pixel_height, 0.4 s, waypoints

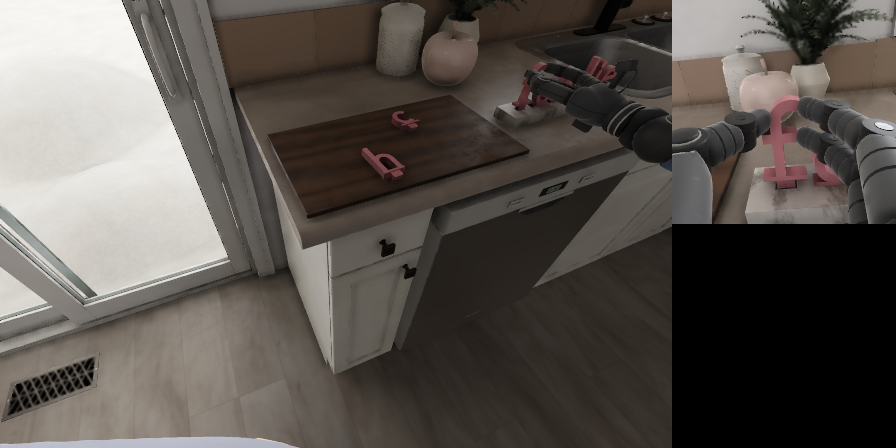R 447 296 712, -37 -1 93, 92 15 37, 22, tips 0 -23 176, 15 21 178, -15 23 178. Base. Head 22 47. Camera 403, 0 73 68, 100 1 0

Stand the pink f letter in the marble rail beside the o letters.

R540081097505500500485t500509497i500493498m500494498 B500500500
